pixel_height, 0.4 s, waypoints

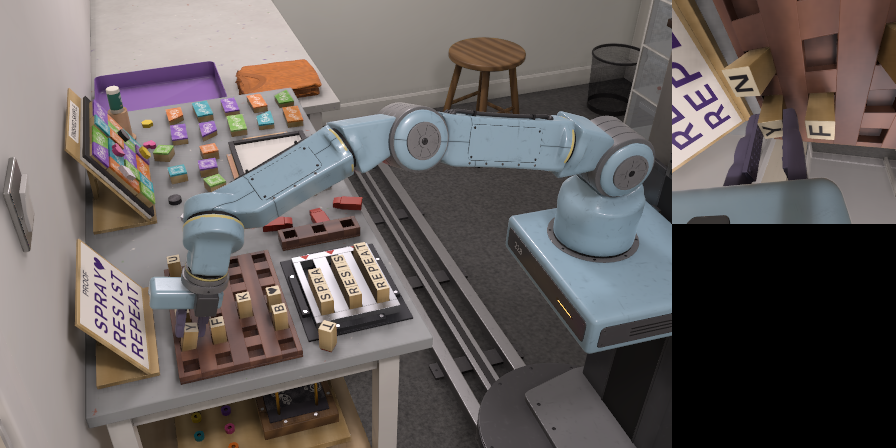R -237 764 801, -25 97 -7, 93 26 26, 20. Base. Camera 794, -2 58 81, 100 3 0

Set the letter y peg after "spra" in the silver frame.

R200295088500500499480 B500500500
